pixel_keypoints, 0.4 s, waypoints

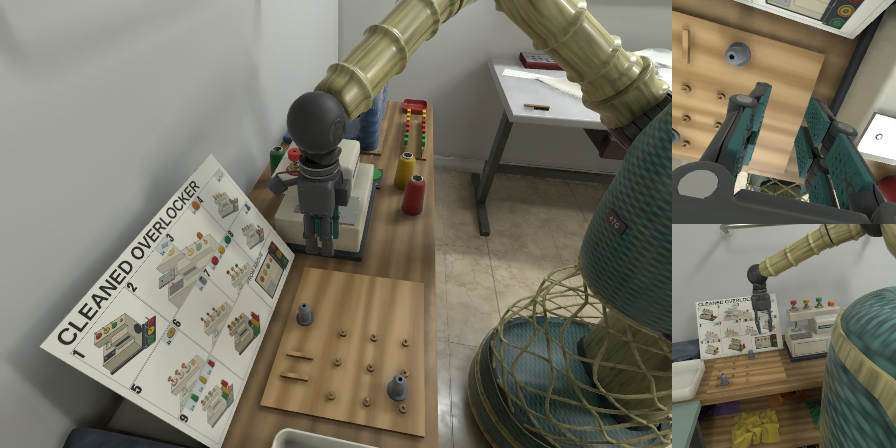R -25 26 670, 1 74 67, 21 -66 73, 35. Base. Camera 617, 0 -75 -66

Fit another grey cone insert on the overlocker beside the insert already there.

R460533488461619488469584489 B500500500
